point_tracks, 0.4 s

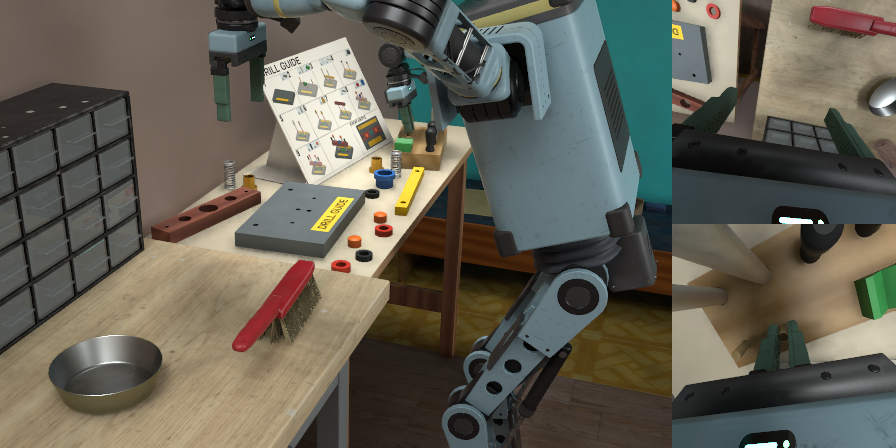R 202 -266 2408, 23 93 30, -37 37 -85, 11. L -152 -193 1397, 0 92 40, -35 38 -86, 110. Base. Camera 786, 0 -92 -40
0: (399.2, 84.1, 2.372)
1: (409.8, 124.8, 2.422)
2: (406.5, 128.0, 2.395)
10: (236.8, 27.0, 1.349)
11: (221.5, 113.3, 1.342)
12: (257.4, 92.4, 1.453)
base: (0.000, 0.000, 0.000)

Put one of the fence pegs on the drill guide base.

0: (399.2, 84.1, 2.372)
1: (409.7, 125.0, 2.420)
2: (406.6, 127.8, 2.396)
